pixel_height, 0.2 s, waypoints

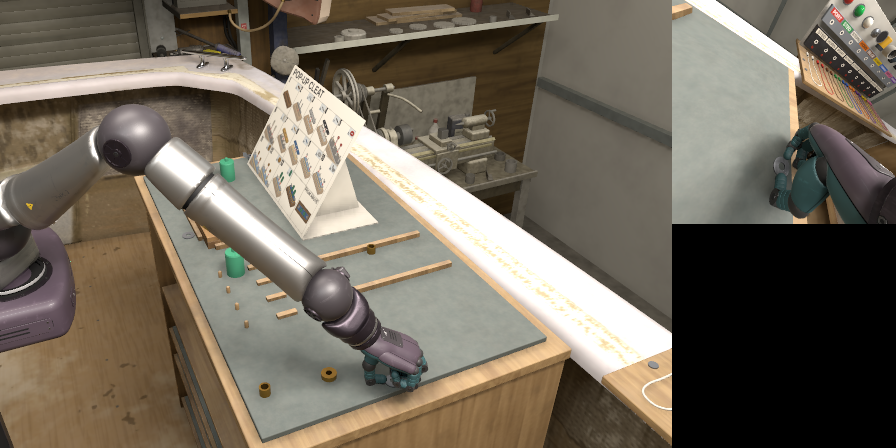R 99 783 771, 0 100 0, 100 0 8, 12, tips 17 27 107, 18 63 108, 6 43 74, -10 40 66, -21 39 60. Base. Camera 792, 0 52 85, 100 0 0

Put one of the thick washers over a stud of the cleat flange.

R393384009500500500488t500504498i500497498m500500497r500500497l500500497 B500500500
